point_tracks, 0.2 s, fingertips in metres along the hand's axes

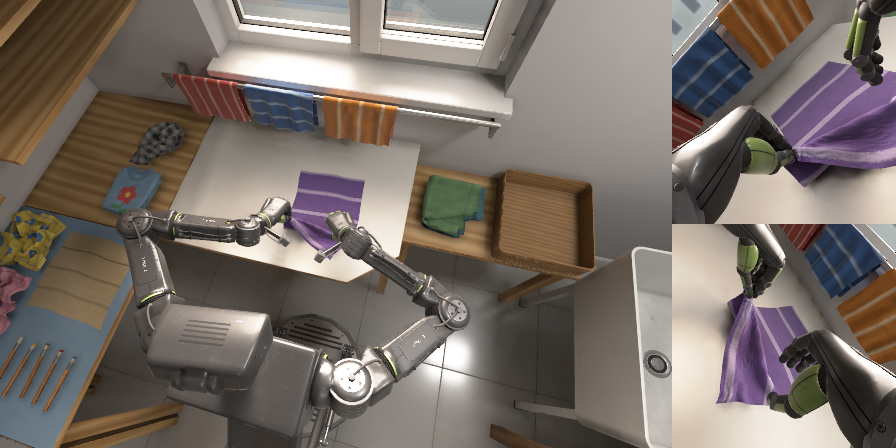R 0 31 1082, 3 31 95, -44 -85 29, 46, tips 15 17 124, 21 77 125, 4 78 125, -13 77 122, -28 79 109. L -164 -27 1127, 15 20 97, -38 92 -13, 0, tips 15 -43 124, 17 -55 126, 3 -51 126, -13 -47 121, -27 -49 109. Base. Camera 1887, -7 -39 -92
0: (334.0, 220.9, 0.968)
1: (339.5, 241.2, 1.073)
2: (330.7, 223.9, 1.092)
3 thumb: (0.015, 0.017, 0.124)
4 index: (0.021, 0.077, 0.125)
5 middle: (0.004, 0.078, 0.125)
6 ring: (-0.013, 0.077, 0.122)
7 little: (-0.028, 0.079, 0.109)
10: (275.4, 206.2, 1.011)
11: (285.7, 217.8, 1.126)
12: (288.0, 212.4, 1.128)
13 thumb: (0.015, -0.043, 0.124)
14 index: (0.017, -0.055, 0.126)
15 middle: (0.003, -0.051, 0.126)
16 ring: (-0.013, -0.047, 0.121)
17 little: (-0.027, -0.049, 0.109)
base: (0.000, 0.000, 0.000)

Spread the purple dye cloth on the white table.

0: (329.0, 223.7, 0.969)
1: (335.9, 244.3, 1.072)
2: (325.2, 228.1, 1.091)
4 index: (0.021, 0.078, 0.125)
5 middle: (0.004, 0.077, 0.125)
6 ring: (-0.013, 0.078, 0.122)
7 little: (-0.028, 0.080, 0.109)
13 thumb: (0.018, -0.069, 0.112)
14 index: (0.020, -0.038, 0.120)
15 middle: (0.005, -0.042, 0.122)
17 little: (-0.027, -0.050, 0.109)
